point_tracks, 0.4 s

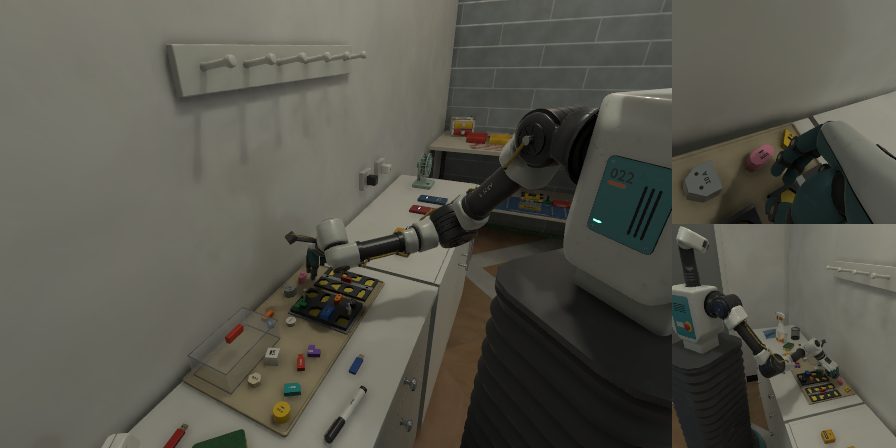R -73 149 1048, -15 88 45, -17 -47 87, 20, tips 15 29 124, 24 65 126, 6 64 125, -10 40 66, -22 39 60. Base. Camera 1487, -3 -89 -45
0: (316.3, 237.8, 0.994)
1: (312.0, 275.4, 1.030)
2: (310.6, 267.7, 1.065)
3: (0.015, 0.029, 0.124)
4: (0.024, 0.065, 0.126)
5: (0.006, 0.064, 0.125)
6: (-0.010, 0.040, 0.066)
7: (-0.022, 0.039, 0.060)
base: (0.000, 0.000, 0.000)

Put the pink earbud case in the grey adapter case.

0: (307.6, 235.9, 1.027)
1: (298.6, 270.3, 1.070)
2: (302.9, 263.5, 1.104)
3: (0.015, 0.030, 0.124)
